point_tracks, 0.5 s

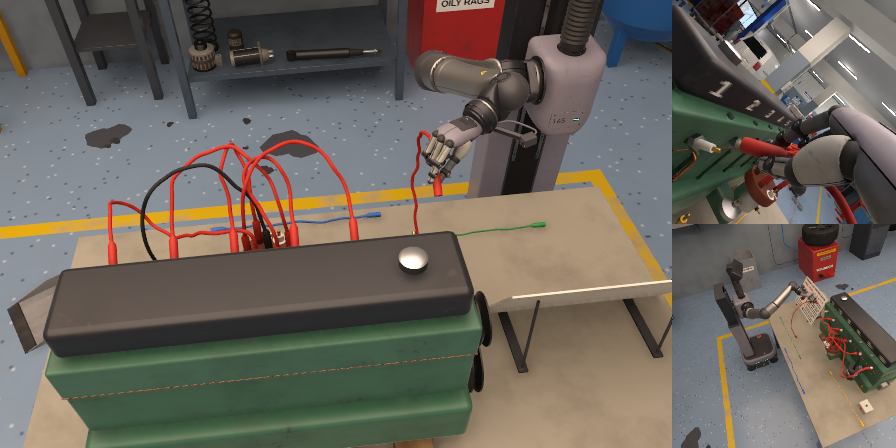R 175 -84 1060, -42 83 36, -69 -3 -73, 0, tips 19 33 105, 19 55 107, 5 28 62, -8 28 83. Base. Camera 1102, -4 -69 -72
0: (468.7, 113.5, 1.017)
1: (438.0, 175.6, 1.067)
2: (431.6, 174.6, 1.053)
3: (0.019, 0.033, 0.105)
4: (0.019, 0.055, 0.107)
5: (0.005, 0.028, 0.062)
6: (-0.008, 0.028, 0.083)
base: (0.000, 0.000, 0.000)

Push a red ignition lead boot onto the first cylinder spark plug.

0: (440.9, 143.2, 1.033)
1: (412.1, 203.0, 1.084)
2: (405.3, 202.4, 1.069)
3: (0.019, 0.043, 0.102)
4: (0.017, 0.048, 0.105)
5: (0.005, 0.029, 0.064)
6: (-0.008, 0.026, 0.082)
